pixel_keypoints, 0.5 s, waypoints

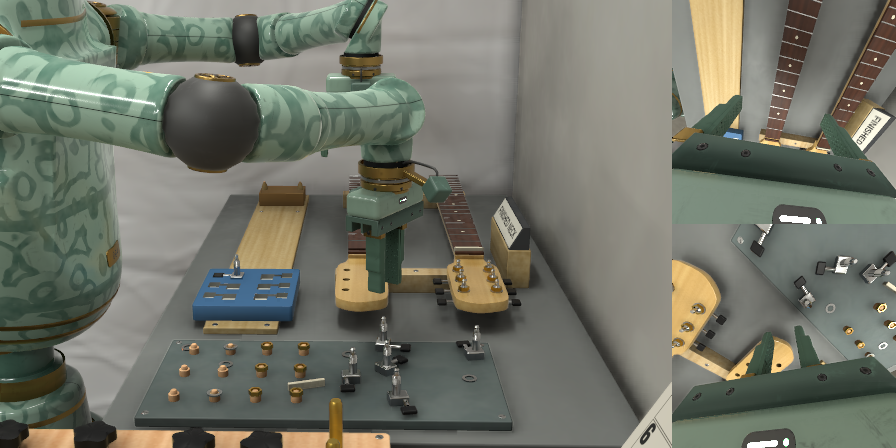R 62 69 1136, 0 96 28, -57 24 -79, 30. L 42 -123 1462, 1 96 28, 100 0 -3, 110. Base. Camera 469, -1 -96 -29

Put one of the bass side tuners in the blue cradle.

R644481432656619429623632440 L524277500 B500500500
